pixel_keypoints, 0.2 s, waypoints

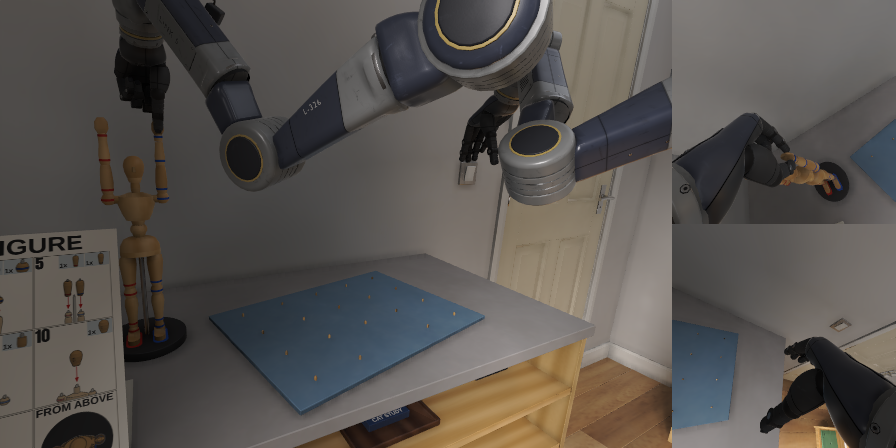R 321 -149 823, -4 97 22, -19 -22 96, 96, tips 15 -12 123, 21 106 124, 4 106 125, -13 107 122, -28 104 102. L -312 -173 636, -3 97 22, 49 21 -84, 5, tips 16 -33 124, 16 -60 125, 7 -45 62, -11 -43 56, -22 -42 51. Base. Camera 394, 4 -97 -22

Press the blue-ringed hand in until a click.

R647317500656402500627399500 L316240500322351496321351503t500501500i499498500m500501504r500501504l500501503 B500500500
